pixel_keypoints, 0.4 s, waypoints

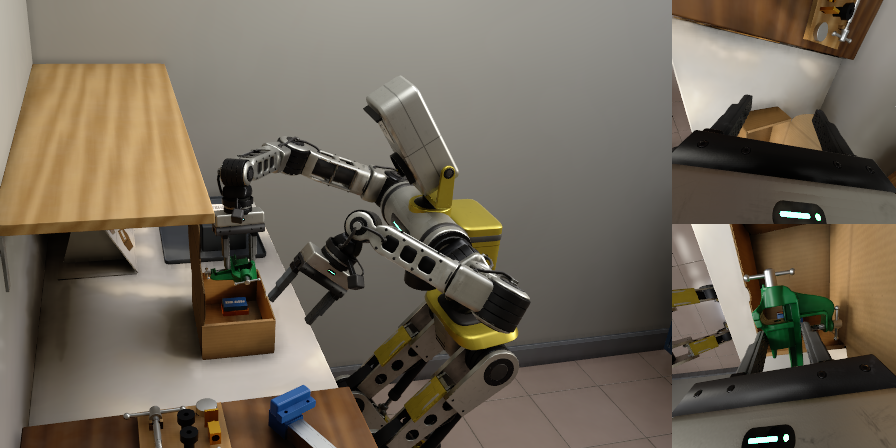R -220 87 1752, 0 96 28, -94 9 -33, 47. L -83 159 1481, -65 74 18, -72 -52 -47, 85. Base. Camera 1779, 7 -90 -43

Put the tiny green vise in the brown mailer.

R404503461418579461392582462 L496553500 B500500500
